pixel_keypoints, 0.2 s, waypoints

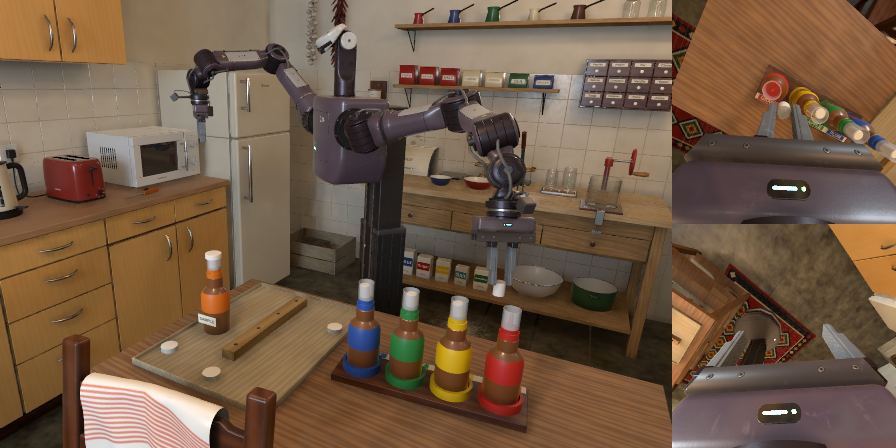R -500 -323 1759, -2 96 29, -33 -29 90, 110. L 321 107 923, -3 100 4, -100 -3 -2, 21. Base. Camera 646, 3 -96 -29

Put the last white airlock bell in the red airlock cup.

R364320500367373500365366500 L674490501663580501681581501 B500500500
